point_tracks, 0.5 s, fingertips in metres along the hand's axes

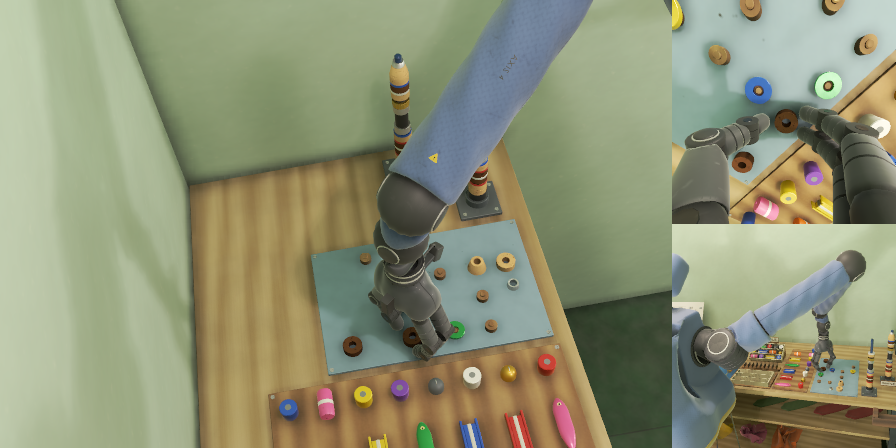R 121 174 1354, 12 60 79, 72 50 -48, 37, tips 0 -30 176, 15 29 178, -15 29 178. Base. Camera 1220, -11 -59 -80
0: (405.8, 291.1, 1.258)
1: (396.4, 320.8, 1.367)
2: (423.3, 340.5, 1.340)
3 thumb: (0.000, -0.030, 0.176)
4 index: (0.015, 0.029, 0.178)
5 middle: (-0.015, 0.029, 0.178)
base: (0.000, 0.000, 0.000)

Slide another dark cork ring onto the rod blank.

0: (406.1, 291.9, 1.259)
1: (399.8, 323.9, 1.365)
2: (420.2, 338.8, 1.344)
3 thumb: (0.000, -0.026, 0.175)
4 index: (0.015, 0.025, 0.177)
5 middle: (-0.015, 0.025, 0.177)
